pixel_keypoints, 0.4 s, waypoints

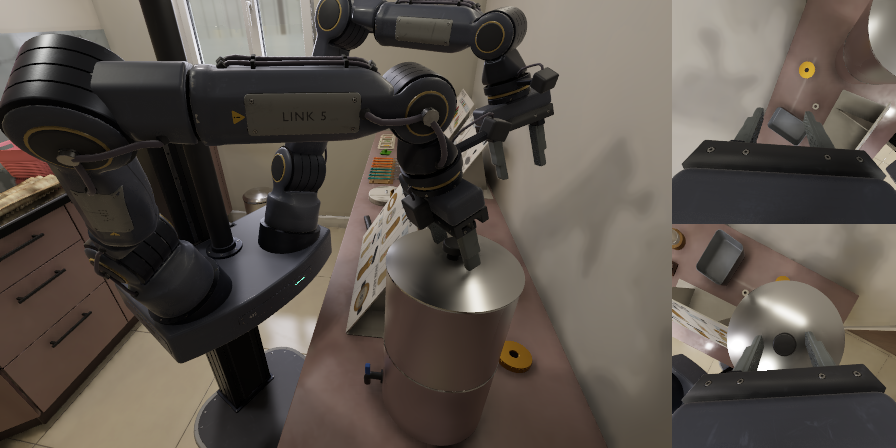R 169 32 472, 40 70 59, 36 47 -81, 60. L 334 -106 597, 35 87 35, -93 35 8, 58. Base. Camera 1445, -5 -85 -52

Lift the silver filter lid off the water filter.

R598434499608522466626543535 L671313500 B500500500
